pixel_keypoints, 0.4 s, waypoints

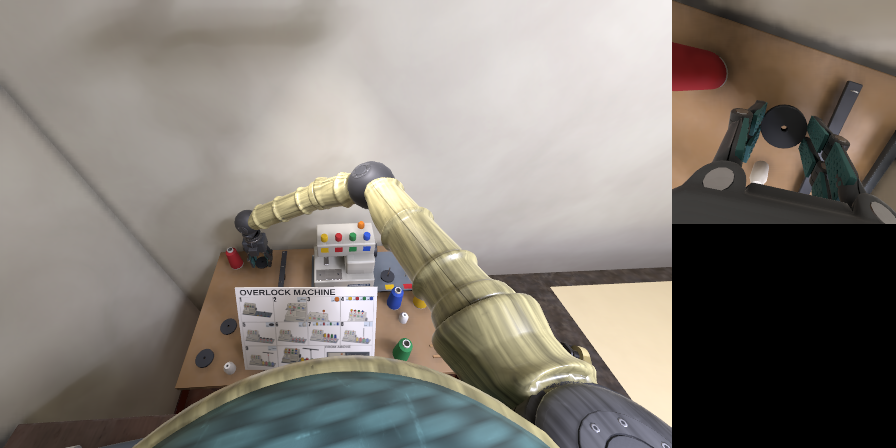R -309 151 1039, 0 68 73, 100 -3 4, 54. Base. Head -13 46. Camera 922, 0 -70 -72

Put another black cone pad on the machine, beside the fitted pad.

R438530381435561391451560390
